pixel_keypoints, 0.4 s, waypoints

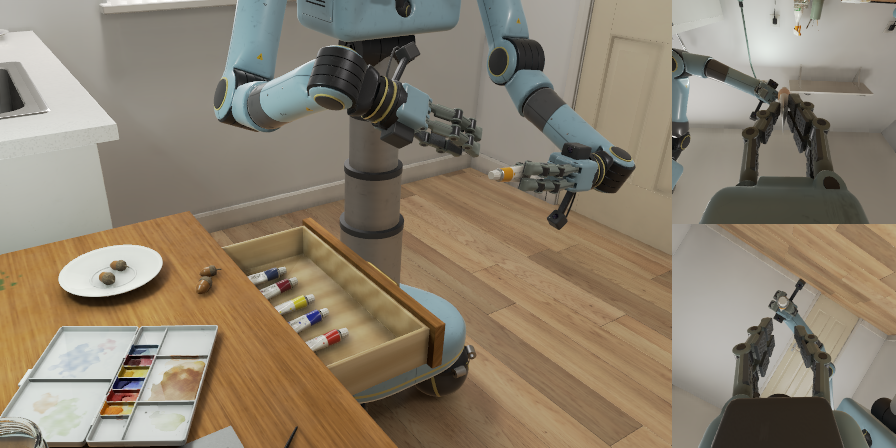R 193 -117 895, 84 33 44, -51 18 84, 28. L 294 -79 949, -84 8 -53, 52 39 -76, 10. Camera 589, 0 -89 -45

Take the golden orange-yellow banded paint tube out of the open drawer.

R565352498637393509619373505 L728422511688419511675418509
